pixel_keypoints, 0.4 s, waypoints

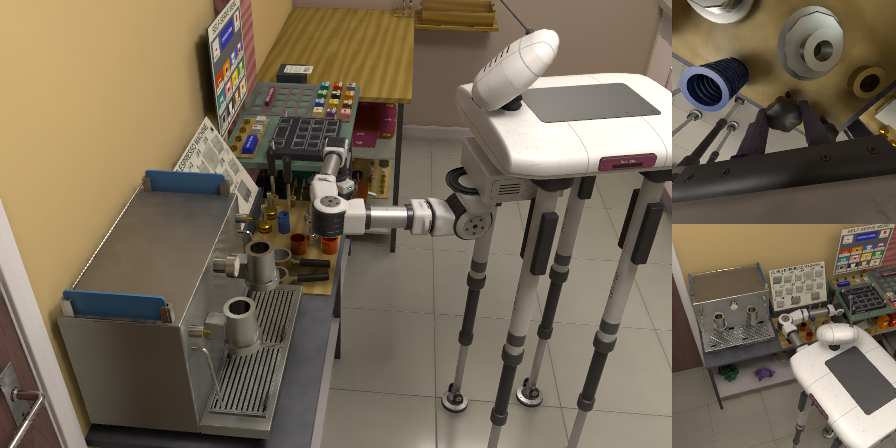R 3 -43 2105, 1 82 57, -68 -41 61, 39. Base. Camera 1211, 0 -82 -57

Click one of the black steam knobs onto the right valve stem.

R501410470502465473491454469 B500500500
